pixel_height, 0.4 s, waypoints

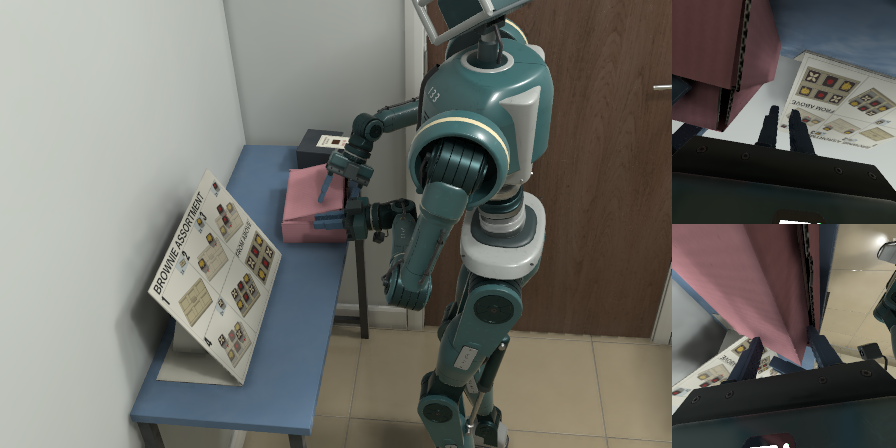R -81 1182 1574, -45 79 -42, 88 46 -9, 62. L -117 1172 1491, -98 13 13, -12 3 -99, 16. Base. Camera 1273, -4 62 78, 100 6 0

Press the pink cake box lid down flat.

R337214055501500505501 L318221100501501499500 B501500500
